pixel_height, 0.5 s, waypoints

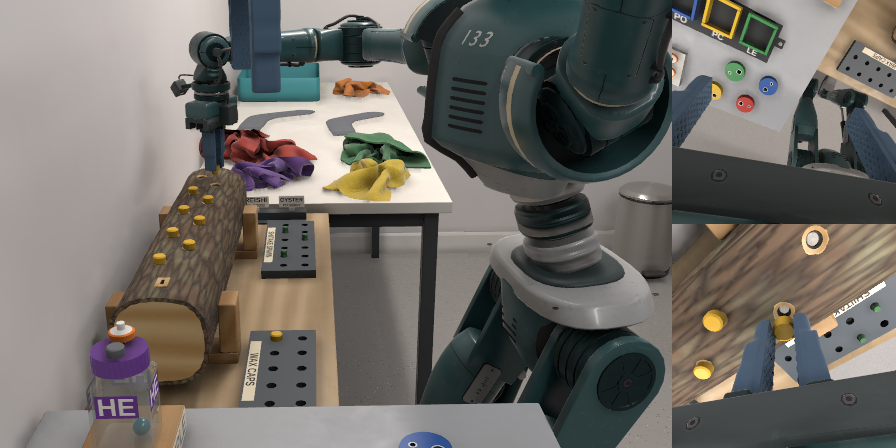R -229 382 1409, -1 100 -1, 38 1 92, 17. L -66 89 627, 0 100 0, -24 0 97, 110. Base. Camera 571, 0 34 94, 100 0 0

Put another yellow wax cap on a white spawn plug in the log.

R214174164500500500492 L253063482 B500500500
